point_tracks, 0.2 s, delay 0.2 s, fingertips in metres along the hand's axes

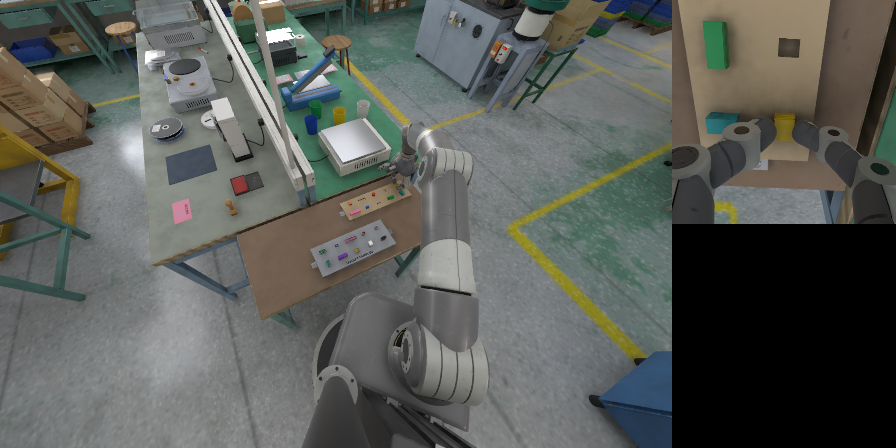R 299 -199 1095, 0 50 86, -44 -78 45, 12, tips 0 -18 176, 30 114 165, 0 16 178, -30 115 165. Base. Head 20 60. Camera 884, 0 -50 -87
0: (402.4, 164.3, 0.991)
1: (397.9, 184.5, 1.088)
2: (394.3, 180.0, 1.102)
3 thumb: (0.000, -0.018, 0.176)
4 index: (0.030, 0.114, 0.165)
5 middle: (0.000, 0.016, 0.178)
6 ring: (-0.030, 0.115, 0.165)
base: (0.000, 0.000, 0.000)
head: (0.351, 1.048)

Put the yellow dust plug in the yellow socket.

0: (401.5, 163.7, 0.957)
1: (396.1, 183.6, 1.057)
2: (393.8, 180.7, 1.066)
3 thumb: (0.000, -0.011, 0.173)
4 index: (0.030, 0.101, 0.173)
5 middle: (0.000, 0.004, 0.173)
6 ring: (-0.030, 0.105, 0.172)
